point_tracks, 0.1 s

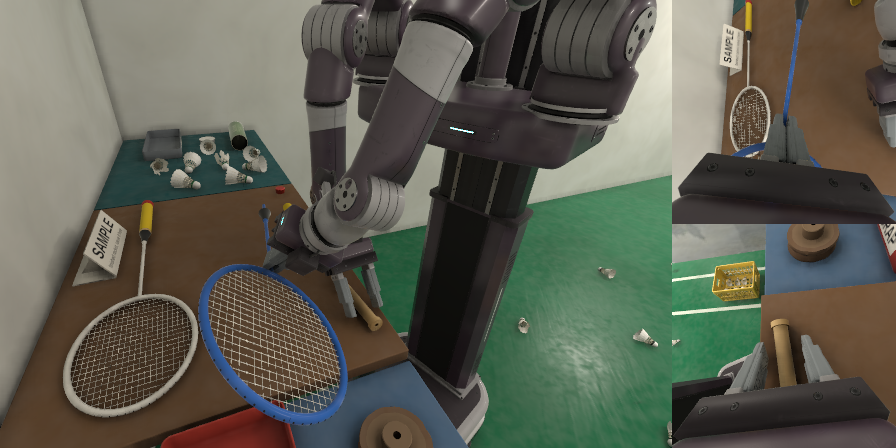R 52 156 662, 29 95 -9, -88 23 -41, 48. L -97 59 551, -60 39 70, 78 47 41, 6. Base. Camera 490, 2 -86 -50
0: (343.9, 244.4, 0.673)
1: (377.1, 299.0, 0.676)
2: (346.7, 310.6, 0.648)
10: (316.8, 232.5, 0.467)
11: (281.0, 263.6, 0.556)
12: (267.2, 256.7, 0.545)
base: (0.000, 0.000, 0.000)

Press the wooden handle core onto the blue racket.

0: (344.0, 244.6, 0.673)
1: (377.1, 299.2, 0.676)
2: (346.8, 310.7, 0.648)
10: (316.6, 232.4, 0.467)
11: (279.5, 262.9, 0.555)
12: (268.5, 257.4, 0.546)
